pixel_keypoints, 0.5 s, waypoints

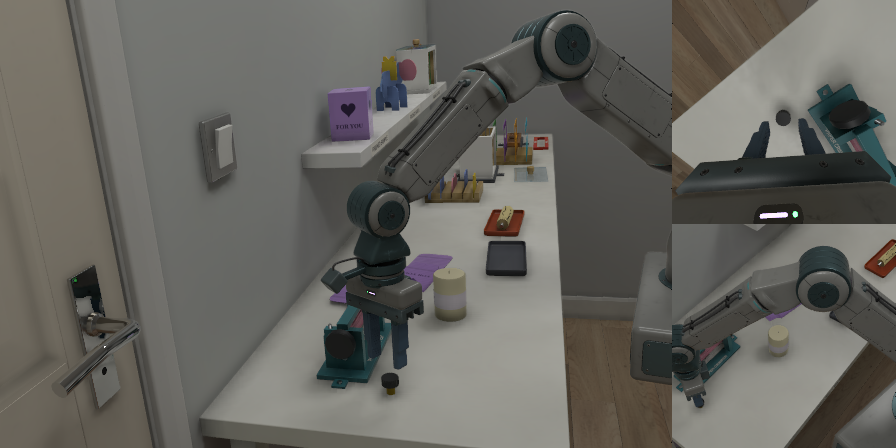R 75 193 979, 8 95 29, -68 -16 71, 41. Base. Camera 543, -8 -95 -30

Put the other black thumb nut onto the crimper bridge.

R548615512572729522534720502
